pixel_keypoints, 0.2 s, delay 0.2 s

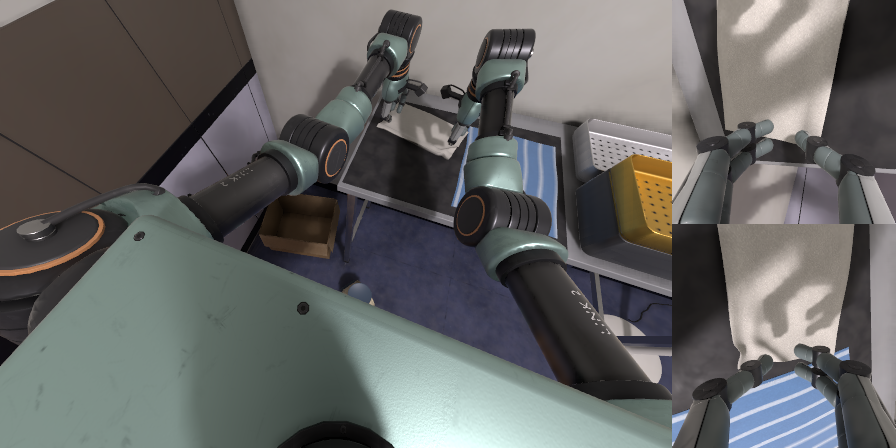R 340 -251 634, 15 26 95, 55 -83 14, 22, tips 0 -21 145, 12 19 147, -12 19 147. L 174 -342 688, 18 21 96, -54 84 -8, 23, tips 0 21 146, 12 -19 147, -12 -19 147. Base. Camera 1313, -2 -45 -89

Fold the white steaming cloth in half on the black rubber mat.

R635322475611385469616373476t500500500i500501500m500500500 L557279471548344466555329476t500501501i500499500m500500500 B500500500
